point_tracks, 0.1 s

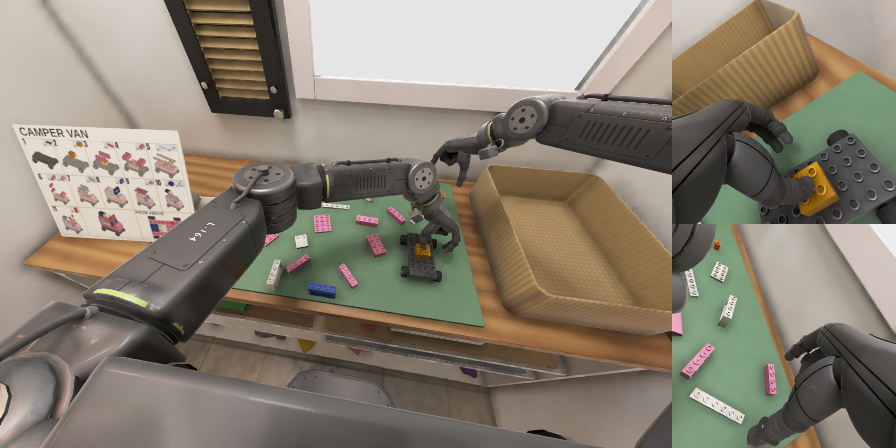R 276 -129 564, 0 63 78, -51 -67 54, 52, tips 13 -5 105, 13 83 105, 5 37 62, -9 34 56, -18 33 50. L 245 55 556, -5 77 64, -99 -12 8, 39, tips 18 -14 104, 20 -65 105, 5 -65 105, -9 -33 56, -18 -32 50. Base. Head 8 51. Camera 539, 0 -63 -78
0: (466.7, 125.7, 0.470)
1: (456.3, 179.8, 0.545)
2: (434.1, 164.2, 0.583)
3: (0.013, -0.005, 0.105)
4: (0.013, 0.083, 0.105)
5: (0.005, 0.037, 0.062)
6: (-0.009, 0.034, 0.056)
7: (-0.018, 0.033, 0.050)
10: (452.2, 205.7, 0.480)
11: (421.8, 243.7, 0.558)
12: (446.0, 246.8, 0.554)
13: (0.018, -0.014, 0.104)
14: (0.020, -0.065, 0.105)
15: (0.005, -0.065, 0.105)
16: (-0.009, -0.033, 0.056)
17: (-0.018, -0.032, 0.050)
base: (0.000, 0.000, 0.000)
head: (0.148, 0.895)

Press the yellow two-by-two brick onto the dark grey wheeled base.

0: (466.5, 125.7, 0.473)
1: (456.3, 179.5, 0.547)
2: (434.1, 164.0, 0.586)
5: (0.005, 0.037, 0.063)
7: (-0.018, 0.032, 0.050)
10: (450.7, 206.4, 0.484)
11: (421.1, 244.2, 0.562)
12: (445.7, 247.2, 0.557)
13: (0.010, -0.013, 0.105)
14: (0.021, -0.065, 0.105)
16: (-0.009, -0.034, 0.055)
head: (0.146, 0.895)
